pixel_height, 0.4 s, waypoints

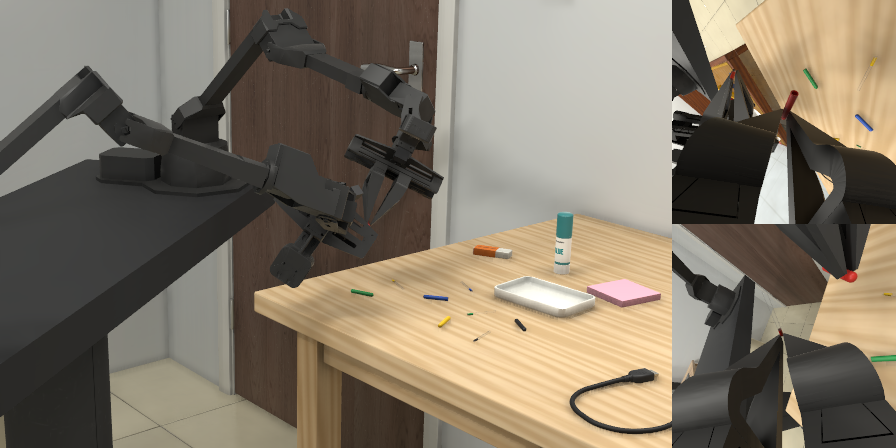R -14 452 1596, -6 43 90, 84 51 -19, 2. L 58 439 1609, -37 71 -60, 90 43 -4, 5. Camera 548, 0 27 96, 100 -1 0

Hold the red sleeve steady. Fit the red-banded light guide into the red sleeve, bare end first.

R312215106528540547498 L371210120504472523496
